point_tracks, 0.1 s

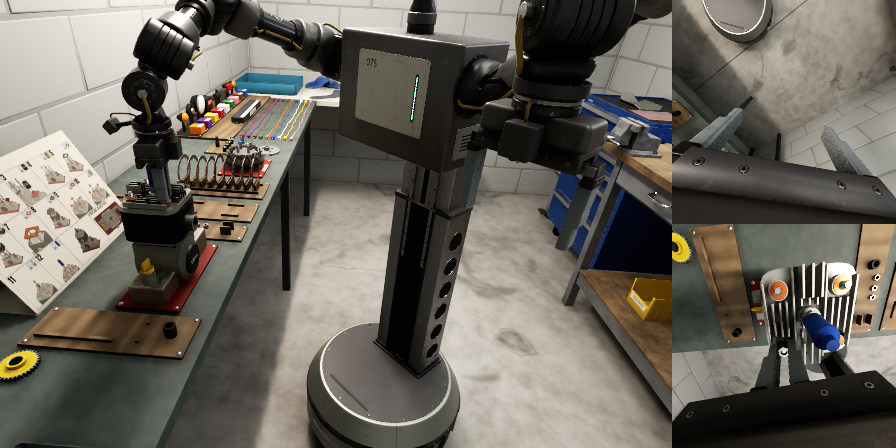R -354 -65 859, -4 87 49, -8 -49 87, 12. L 204 -10 480, -5 87 49, 65 40 -65, 110. Base. Camera 1442, 5 -87 -49
0: (153.1, 134.7, 0.800)
1: (160.8, 194.9, 0.845)
2: (165.1, 188.3, 0.873)
10: (542.6, 110.0, 0.422)
11: (569.8, 238.5, 0.438)
12: (464.6, 194.8, 0.523)
base: (0.000, 0.000, 0.000)

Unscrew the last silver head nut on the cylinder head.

0: (153.1, 134.9, 0.800)
1: (164.4, 193.5, 0.852)
2: (161.5, 189.9, 0.866)
10: (542.3, 109.9, 0.422)
11: (569.6, 238.4, 0.438)
12: (464.3, 194.8, 0.523)
